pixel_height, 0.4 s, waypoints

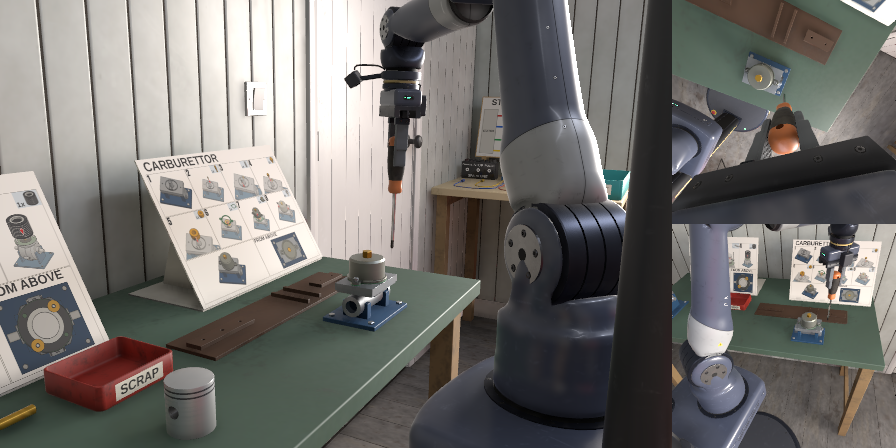R 109 111 1087, -4 100 -2, -16 1 99, 31. Base. Camera 382, 0 21 98, 100 0 0

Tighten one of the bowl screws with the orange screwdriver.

R382153282503414500490 B500500500
